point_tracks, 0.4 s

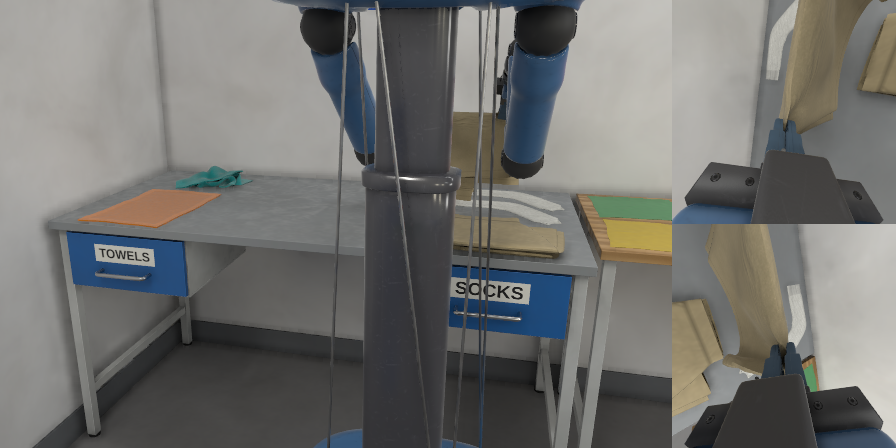R 482 -319 1765, 0 57 82, 21 -80 56, 9. L 282 -334 1819, 32 60 73, -21 80 -56, 5. Base. Camera 1319, 0 -96 -30
0: (512.8, 80.4, 1.666)
1: (502.4, 115.7, 1.757)
2: (503.0, 108.7, 1.773)
10: (421.0, 79.4, 1.731)
11: (429.4, 113.5, 1.812)
12: (430.5, 107.6, 1.826)
base: (0.000, 0.000, 0.000)

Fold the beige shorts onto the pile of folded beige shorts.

0: (512.4, 80.3, 1.667)
1: (502.1, 115.3, 1.758)
2: (502.7, 109.0, 1.773)
10: (420.6, 79.5, 1.732)
11: (429.1, 112.9, 1.814)
12: (430.0, 108.2, 1.825)
base: (-0.020, -0.080, 0.002)
